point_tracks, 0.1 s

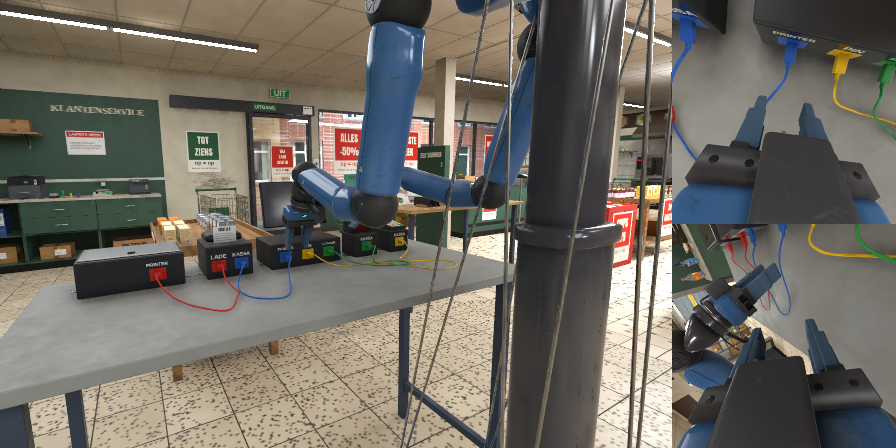R 39 -20 1119, -70 64 -31, 51 76 40, 53. L -120 61 1101, -16 89 43, 87 -8 49, 44. Base. Camera 320, -1 -99 -15
0: (373.3, 192.8, 1.157)
1: (341.5, 207.3, 1.105)
2: (353.2, 225.4, 1.134)
10: (300.6, 207.3, 1.049)
11: (305.4, 241.8, 1.116)
12: (286.0, 244.0, 1.085)
base: (0.000, 0.000, 0.000)

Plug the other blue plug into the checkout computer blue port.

0: (373.3, 193.0, 1.157)
1: (338.1, 202.3, 1.097)
2: (356.2, 230.3, 1.142)
10: (303.6, 203.9, 1.026)
11: (314.3, 238.7, 1.103)
12: (282.3, 242.3, 1.053)
